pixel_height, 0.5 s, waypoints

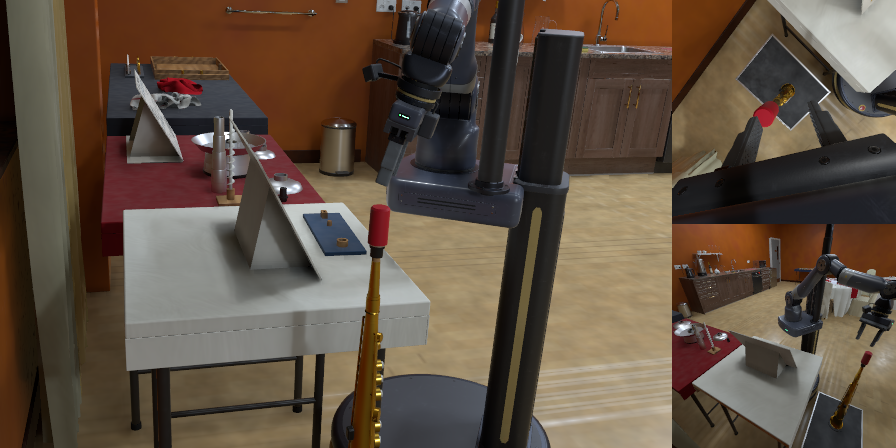R 100 314 1166, -26 96 7, 26 0 97, 57. Base. Camera 638, 2 33 94, 100 -5 0

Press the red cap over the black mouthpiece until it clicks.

R394157338501500500500 B500500500
